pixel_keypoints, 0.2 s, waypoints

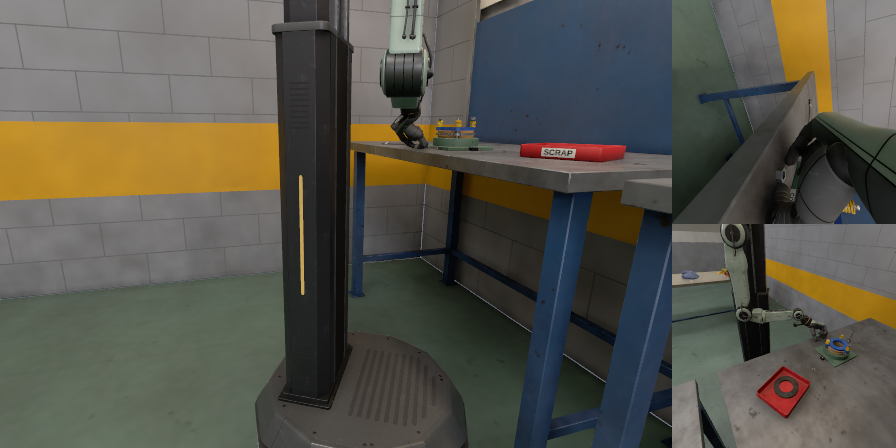R 301 -276 1355, 61 65 45, -37 -26 89, 16, tips 22 32 129, 23 82 130, 8 53 86, -14 49 77. Base. Camera 942, 1 -97 -26

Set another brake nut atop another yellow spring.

R564345498583384502580383495t500500500i500498500m500500503r500500501 B500500500
